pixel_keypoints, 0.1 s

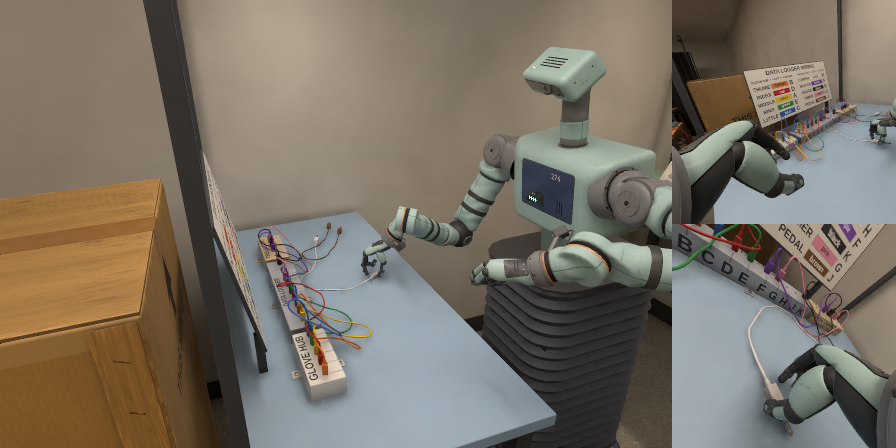R 116 152 1381, 3 94 33, -94 -9 33, 16, tips 12 20 104, 13 60 106, 6 37 62. L 297 116 890, -14 47 87, 99 13 9, 14, tips 12 -21 105, 12 -58 106, 6 -36 62. Base. Camera 1535, -5 -91 -40

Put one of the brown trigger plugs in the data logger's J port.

R536514497540568498531566496t499500500i500499499m500500500 L676549500655587500637584500t500500500i500500500m500500500 B500500500
